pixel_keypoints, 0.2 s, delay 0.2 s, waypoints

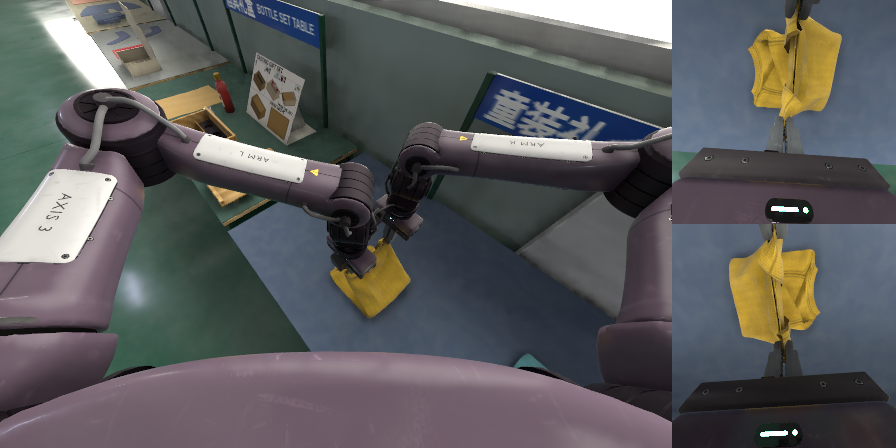R 144 38 618, -3 59 80, -65 -62 44, 4. L 39 110 568, 7 53 85, 65 62 -44, 3. Base. Head 0 54. Camera 695, 0 -58 -82

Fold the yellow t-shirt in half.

R562478502553521506549516500 L514530504516566506512559500 B500500500
